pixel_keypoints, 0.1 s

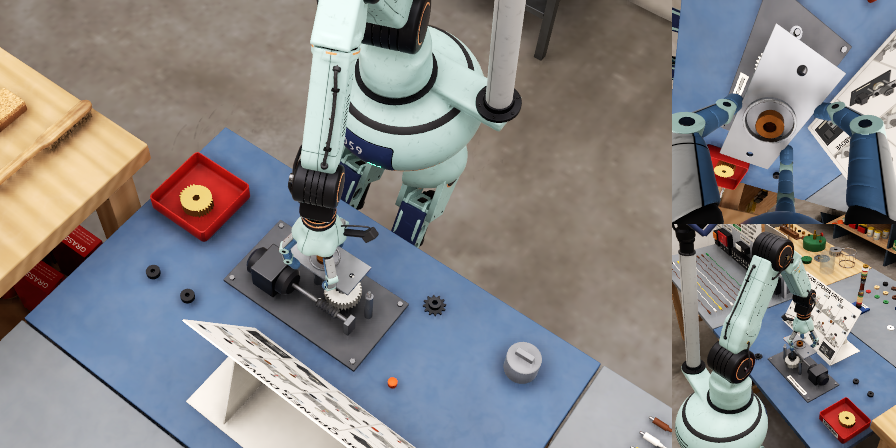R -30 73 1808, -1 55 83, -60 66 -45, 80, tips 0 -58 146, 35 25 146, -35 24 146. Base. Camera 1711, 0 -55 -84

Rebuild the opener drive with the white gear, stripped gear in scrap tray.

R498508502512538500484586504t500517499i495488498m506489498 B500500500
